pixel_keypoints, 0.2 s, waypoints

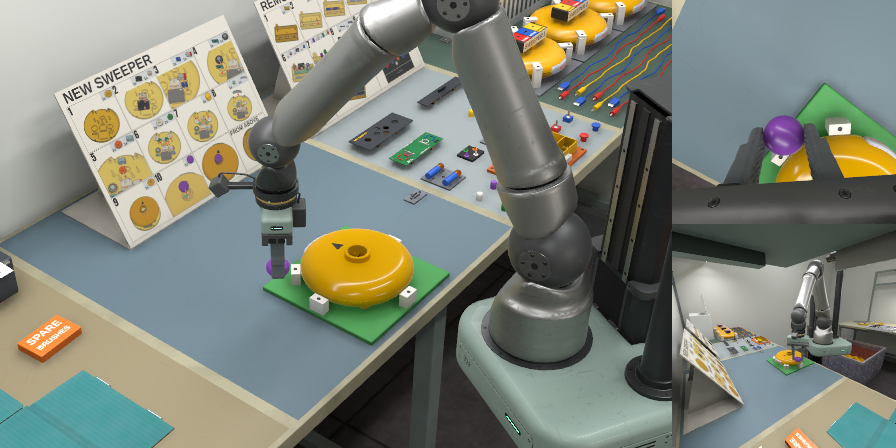R -93 61 1662, -1 82 58, -6 -58 82, 36. Base. Camera 1112, 0 -82 -58

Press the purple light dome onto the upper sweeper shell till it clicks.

R516428537516525545514515527 B500500500
